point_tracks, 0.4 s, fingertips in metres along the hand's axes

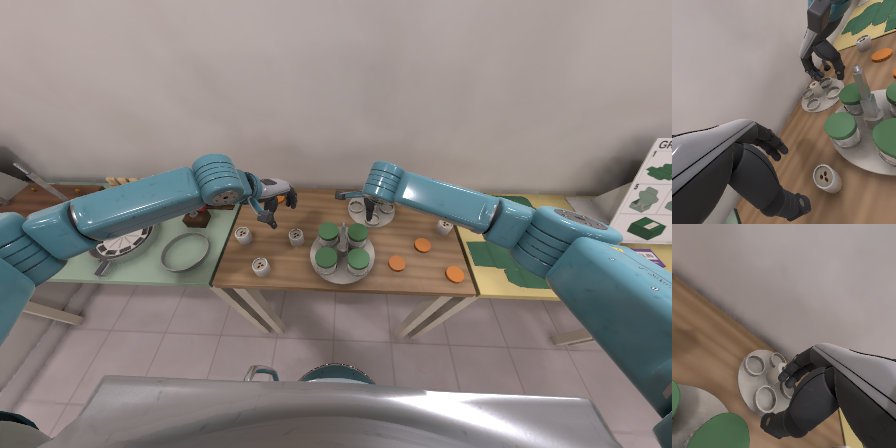R 100 -44 653, 0 61 80, 22 -78 59, 49, tips 15 15 124, 21 78 125, 5 79 125. L -141 -27 593, 0 60 80, -46 71 -53, 63, tips 15 -8 124, 21 -86 125, 4 -86 125. Base. Head 2 53. Camera 1372, 0 -60 -80
0: (375.1, 175.9, 0.557)
1: (367.9, 216.8, 0.632)
2: (370.8, 199.3, 0.673)
3 thumb: (0.015, 0.015, 0.124)
4 index: (0.021, 0.078, 0.125)
5 middle: (0.005, 0.079, 0.125)
10: (271.7, 178.4, 0.497)
11: (272.3, 224.1, 0.570)
12: (290.7, 202.5, 0.615)
13 thumb: (0.015, -0.008, 0.124)
14 index: (0.021, -0.086, 0.125)
15 middle: (0.004, -0.086, 0.125)
base: (0.000, 0.000, 0.000)
head: (0.037, 0.929)

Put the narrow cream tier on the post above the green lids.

0: (379.6, 160.2, 0.603)
1: (373.9, 200.0, 0.679)
2: (373.1, 184.2, 0.720)
3 thumb: (0.016, 0.014, 0.125)
4 index: (0.021, 0.079, 0.125)
10: (271.6, 178.3, 0.497)
11: (272.3, 224.0, 0.570)
12: (290.6, 202.4, 0.615)
